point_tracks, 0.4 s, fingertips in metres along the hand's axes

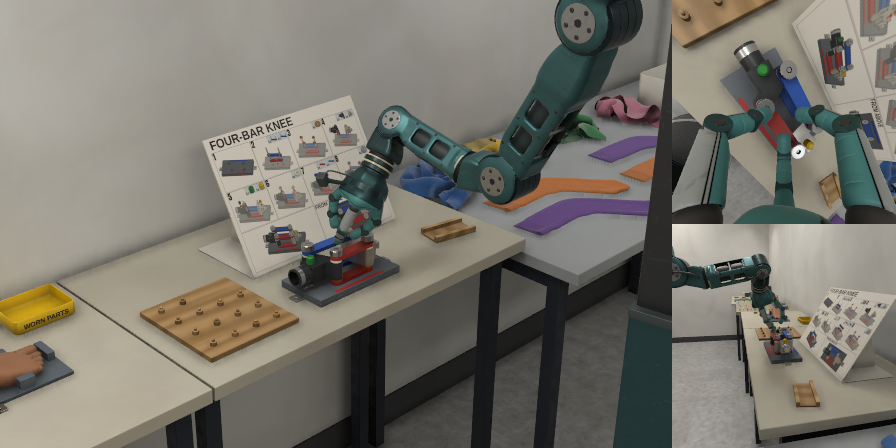R 15 14 2156, -36 70 62, 32 -53 79, 33, tips 0 -25 152, 21 12 152, -21 12 153. Base. Camera 1052, -1 -91 -42
0: (365.1, 186.0, 2.082)
1: (338.3, 236.9, 2.135)
2: (346.7, 222.8, 2.177)
3 thumb: (0.000, -0.025, 0.152)
4 index: (0.021, 0.012, 0.152)
5 middle: (-0.021, 0.012, 0.153)
base: (0.000, 0.000, 0.000)

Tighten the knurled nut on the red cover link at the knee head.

0: (376.6, 190.7, 2.083)
1: (350.0, 237.3, 2.150)
2: (341.8, 215.4, 2.175)
3 thumb: (0.000, -0.025, 0.153)
5 middle: (-0.021, 0.012, 0.152)
